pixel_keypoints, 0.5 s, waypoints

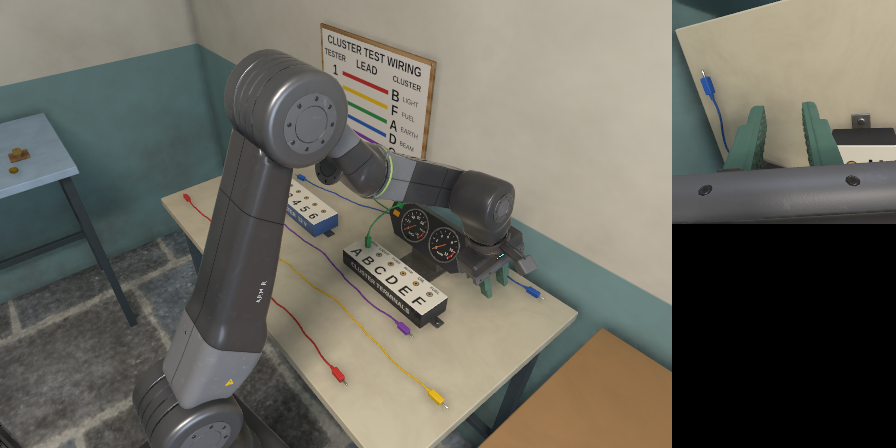R 297 114 844, 31 67 67, -81 55 -18, 28. Base. Camera 761, -2 -78 -62

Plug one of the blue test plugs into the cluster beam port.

R693496583694544583688570567 B500500500
